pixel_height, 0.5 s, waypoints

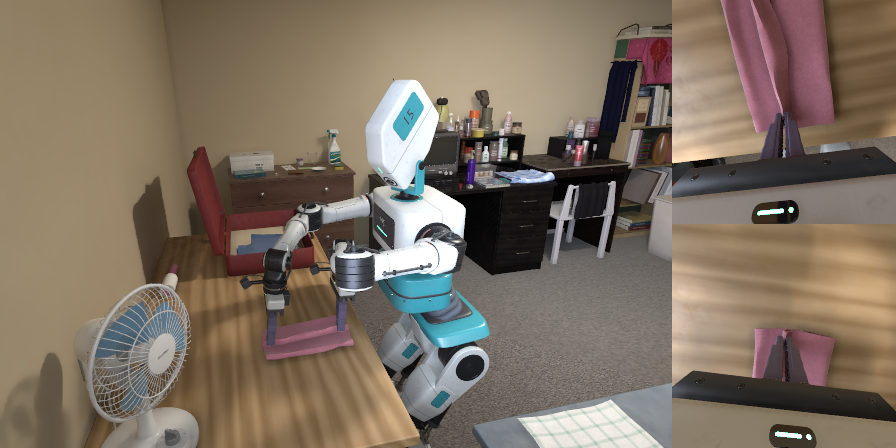R -210 745 1071, -13 99 -2, -22 -1 97, 5. L -1 743 1137, -5 100 -1, -23 0 97, 5. Base. Camera 783, -1 34 94, 100 2 0

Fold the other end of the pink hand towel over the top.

R270340035500500501527 L339326036500500500527 B500500500
